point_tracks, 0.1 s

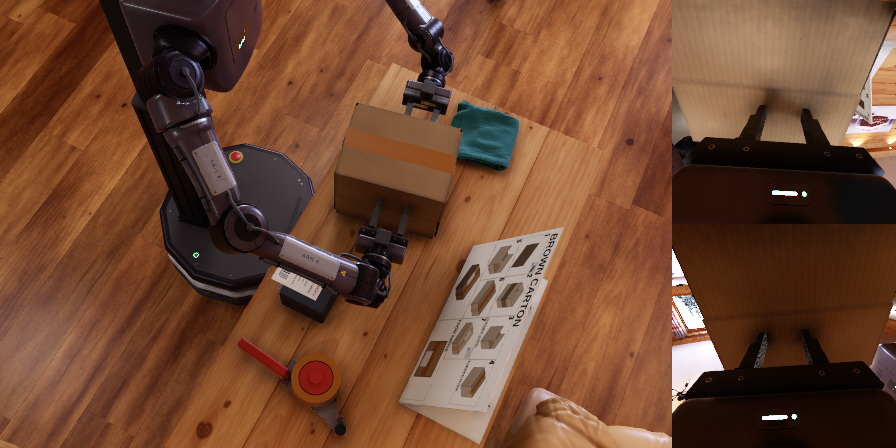R 130 -36 1663, 29 -87 40, -96 -27 12, 50. L 194 -227 1752, -29 87 -41, 96 26 -12, 50. Base. Camera 1624, 0 -42 -91
0: (377.7, 253.9, 1.614)
1: (406.8, 211.4, 1.658)
2: (377.2, 203.3, 1.667)
10: (428.0, 88.7, 1.801)
11: (430.2, 132.0, 1.748)
12: (401.9, 124.8, 1.757)
base: (0.000, 0.000, 0.000)

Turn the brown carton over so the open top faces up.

0: (378.5, 251.0, 1.618)
1: (407.5, 208.5, 1.662)
2: (378.0, 200.5, 1.670)
10: (427.0, 90.9, 1.798)
11: (429.4, 134.4, 1.745)
12: (401.1, 127.2, 1.753)
